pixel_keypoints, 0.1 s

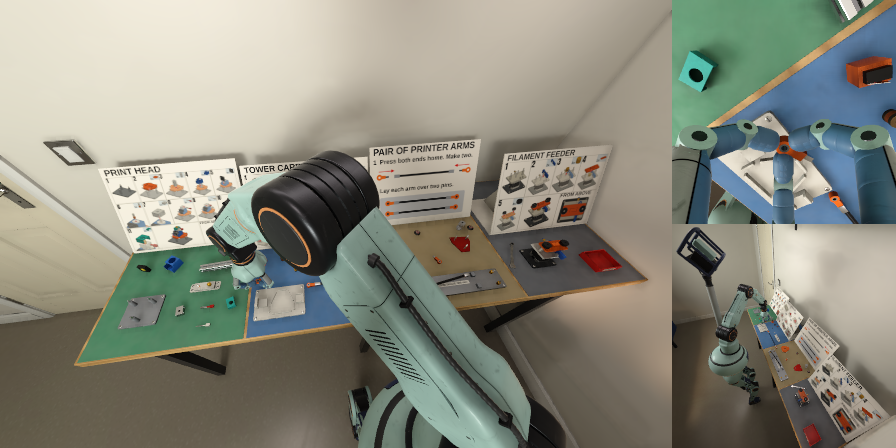R -241 181 698, -1 64 77, 84 -41 36, 11, tips 0 -13 132, 12 6 132, -12 6 132. Base. Head -8 50. Camera 696, 0 -64 -77

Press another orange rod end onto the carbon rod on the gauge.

R432558490437590494444584488t500500500i498498499m503499499 B500500500 E501500
